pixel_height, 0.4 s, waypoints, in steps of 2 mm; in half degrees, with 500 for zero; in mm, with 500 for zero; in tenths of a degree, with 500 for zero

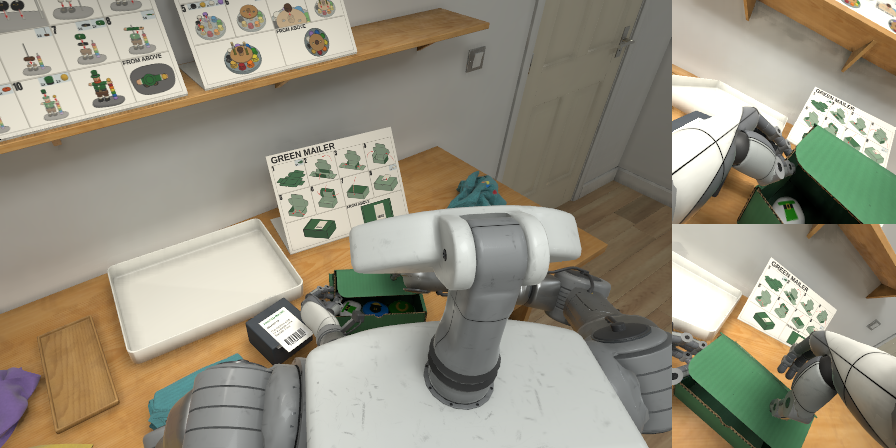R 113 767 803, -1 99 10, -20 -10 98, 40, tips 14 23 134, 25 79 135, 6 78 136, -11 79 131. L -21 850 789, 36 41 84, 87 17 -46, 1, tips 17 -41 135, 25 -61 136, 7 -56 136, -11 -52 130. Base. Camera 1780, -1 62 78, 100 2 0

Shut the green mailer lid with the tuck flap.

R389266505500500501501t500500500i500499500 L332294465500500500499t500488497i498509497m500503499r500500501 B500500500
